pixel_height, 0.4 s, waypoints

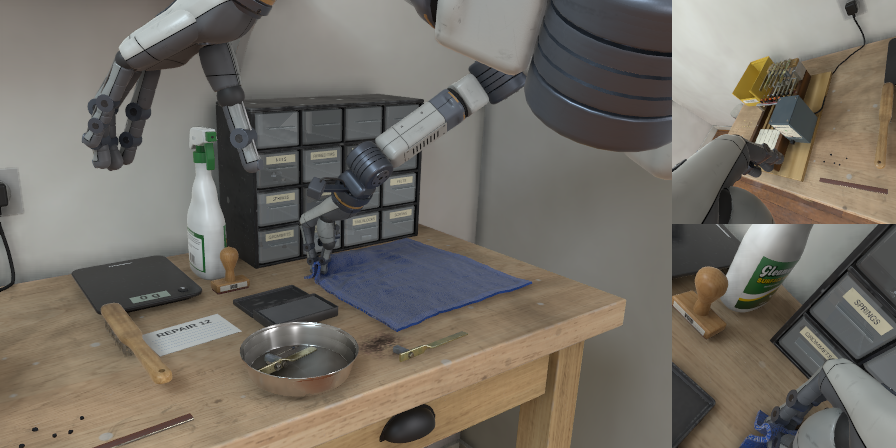R -28 387 1051, 0 100 -1, -70 1 71, 0, tips 14 38 125, 24 49 125, 6 53 126, -10 40 60, -21 40 54. L -126 93 517, 0 100 0, 98 0 -21, 96, tips 15 12 123, 21 -106 124, 4 -106 125, -13 -107 122, -28 -104 102. Camera 414, 0 28 96, 100 -1 0

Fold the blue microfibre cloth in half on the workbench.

R327241080500508500500t507543475i492479489m498479487r500501497l500501497 L184154321
